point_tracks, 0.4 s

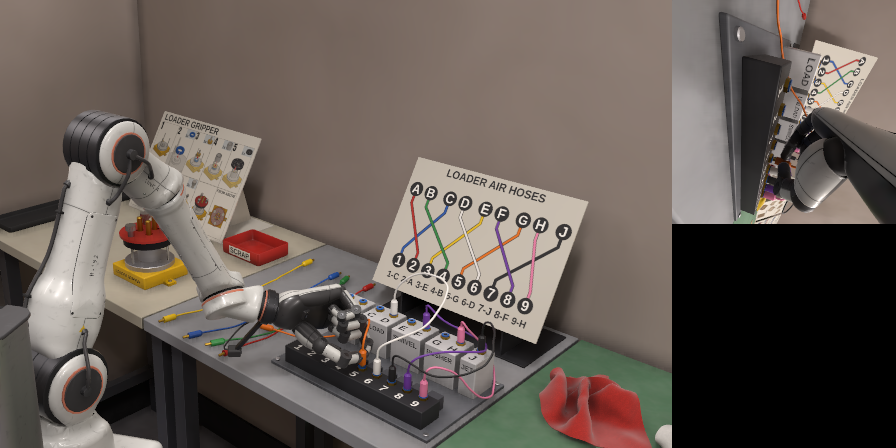R 56 251 1604, 76 57 -32, 57 -33 75, 0, tips 22 53 155, 26 79 158, 9 64 89, -14 62 79, -31 60 72. Base. Camera 890, 2 -93 -36
0: (316.7, 318.0, 1.642)
1: (361.7, 359.1, 1.597)
2: (367.5, 354.3, 1.612)
3: (0.022, 0.053, 0.155)
4: (0.026, 0.079, 0.158)
5: (0.009, 0.064, 0.089)
6: (-0.014, 0.062, 0.079)
7: (-0.031, 0.060, 0.072)
base: (0.000, 0.000, 0.000)

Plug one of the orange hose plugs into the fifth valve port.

0: (315.4, 325.2, 1.646)
1: (360.1, 366.5, 1.600)
2: (365.9, 361.8, 1.615)
3: (0.028, 0.079, 0.140)
4: (0.032, 0.052, 0.140)
7: (-0.030, 0.060, 0.072)
